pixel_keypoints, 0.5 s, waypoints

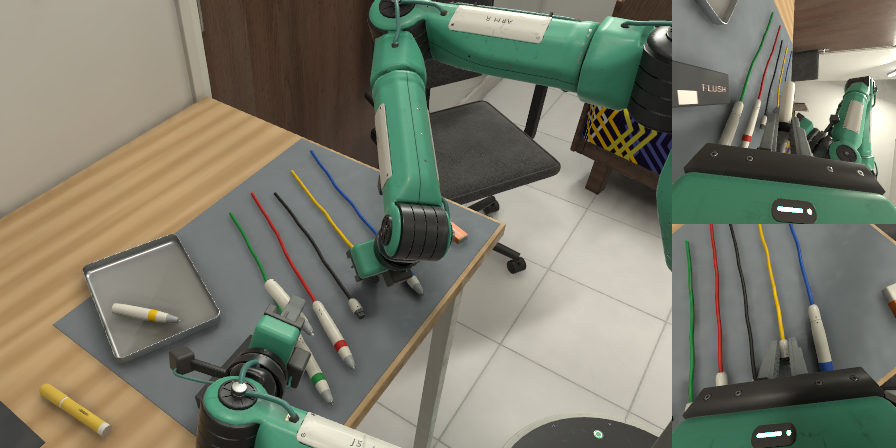R 56 70 974, -23 28 93, 91 -27 30, 14. L -57 118 807, 24 -41 88, 31 -82 -47, 17. Camera 737, 0 -73 -68

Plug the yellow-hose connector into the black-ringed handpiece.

R532502444496542445507537444 L426715500459622505455639495
